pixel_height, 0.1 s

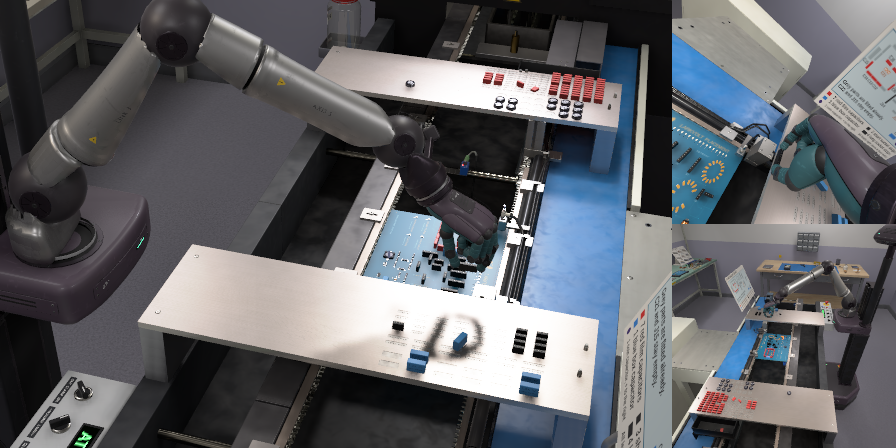R 219 897 1204, 3 100 0, 96 -3 -29, 14, tips 15 27 124, 15 67 125, 7 44 66, -10 41 59, -21 40 54. Base. Camera 1196, 1 57 82, 100 -1 0

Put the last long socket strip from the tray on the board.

R448248282500500500486t500506498i501494498m500500500r500500500l500500500
